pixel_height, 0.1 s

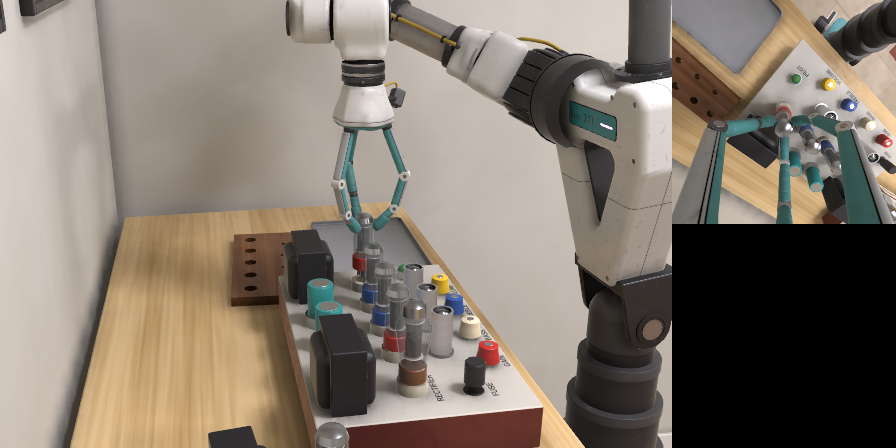R 38 398 1101, 1 100 0, 36 -1 -93, 24, tips 0 -19 199, 16 9 199, -15 10 199. Base. Camera 570, 0 34 94, 100 1 0

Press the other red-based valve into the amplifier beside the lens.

R362229160499500499485t500514496i486489494m515489494 B500500500
